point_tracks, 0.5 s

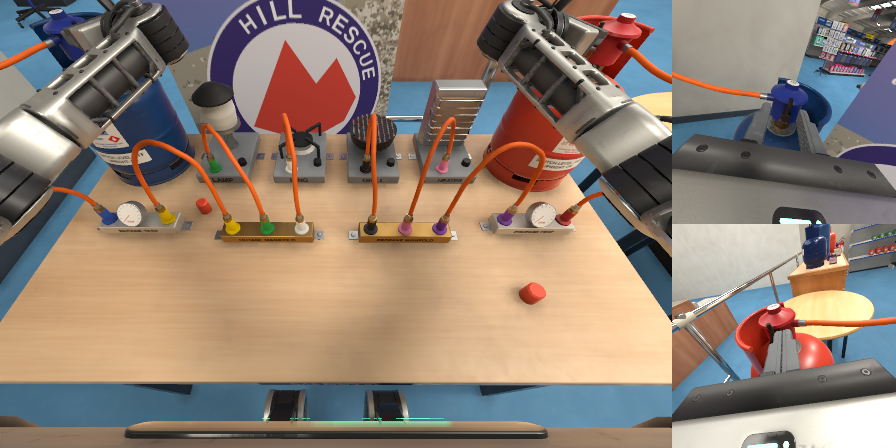R 444 -322 474, 93 -19 32, 35 76 -54, 0. L -437 -332 481, -87 -29 39, 47 -72 52, 37. Base. Head 0 54. Camera 1263, 0 -58 -81
0: (546.1, 33.2, 0.436)
1: (588.8, 33.1, 0.480)
2: (598.8, 37.7, 0.469)
10: (122.7, 33.3, 0.433)
11: (98.3, 26.3, 0.495)
12: (67.5, 38.0, 0.466)
base: (0.000, 0.000, 0.000)
head: (0.001, 0.949)

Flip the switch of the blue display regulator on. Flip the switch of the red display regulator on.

0: (554.4, 23.8, 0.382)
1: (583.3, 16.7, 0.444)
2: (635.5, 39.3, 0.395)
10: (121.4, 25.3, 0.364)
11: (102.2, 14.8, 0.434)
12: (44.4, 35.9, 0.388)
